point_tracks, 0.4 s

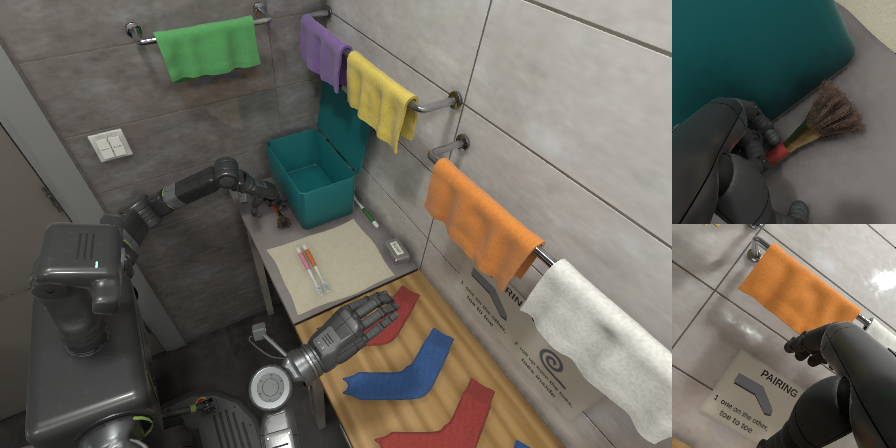R 64 183 737, 67 4 74, 47 -80 -38, 96, tips 15 -12 123, 21 106 124, 4 106 125, -13 107 122, -28 104 102. L -218 -38 1277, -1 69 73, -90 32 -31, 38, tips 15 -10 116, 15 -83 115, 6 -44 75, -10 -40 66, -21 -39 60. Base. Camera 1755, 0 -69 -73
0: (325.3, 328.5, 0.648)
1: (353.5, 338.8, 0.759)
2: (383.7, 296.2, 0.715)
3: (0.015, -0.012, 0.123)
4: (0.021, 0.106, 0.124)
5: (0.004, 0.106, 0.125)
6: (-0.013, 0.107, 0.122)
7: (-0.028, 0.104, 0.102)
10: (265.0, 184.1, 1.189)
11: (261.1, 214.2, 1.268)
12: (277.8, 208.8, 1.286)
13: (0.015, -0.010, 0.116)
14: (0.015, -0.083, 0.115)
15: (0.006, -0.044, 0.075)
16: (-0.010, -0.040, 0.066)
17: (-0.021, -0.039, 0.060)
base: (0.000, 0.000, 0.000)

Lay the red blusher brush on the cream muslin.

0: (325.2, 328.4, 0.648)
1: (353.4, 338.7, 0.759)
2: (383.6, 296.1, 0.715)
10: (265.3, 185.2, 1.194)
11: (262.0, 214.9, 1.273)
12: (277.6, 209.8, 1.290)
13: (0.015, -0.012, 0.112)
14: (0.015, -0.081, 0.112)
15: (0.006, -0.044, 0.074)
16: (-0.010, -0.040, 0.065)
